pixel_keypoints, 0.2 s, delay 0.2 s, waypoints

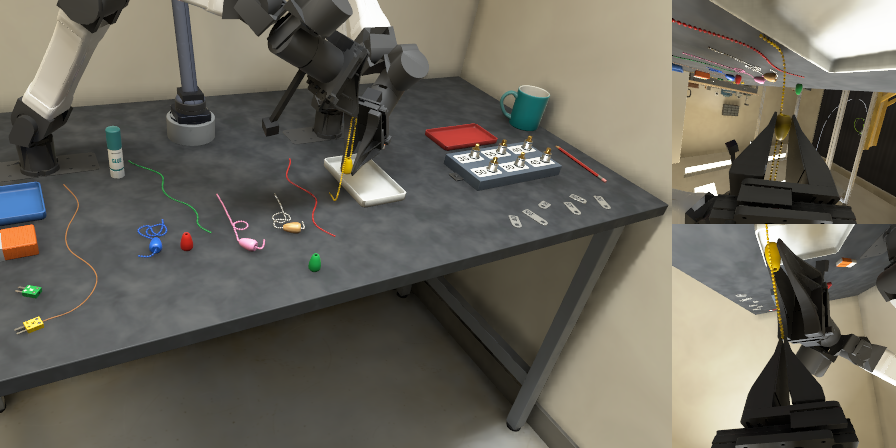R 26 -188 952, 66 23 71, -52 -55 66, 3. L 24 -103 1035, -47 77 -44, 88 36 -31, 19. Camera 582, 12 -81 -57

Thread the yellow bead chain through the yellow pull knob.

R463286499517331500511325497 L541347500521419501504410499
